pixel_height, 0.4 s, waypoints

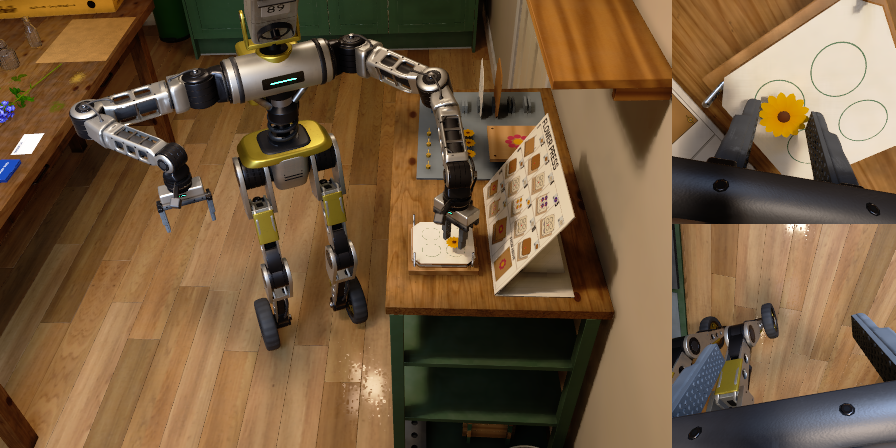R -476 1129 1308, 0 100 0, -95 0 -31, 110. L 216 1177 1233, 0 100 0, -65 0 76, 40. Base. Camera 1253, -5 67 74, 100 8 0

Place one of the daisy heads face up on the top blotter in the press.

R190220124 L454241064499500500498 B500500500
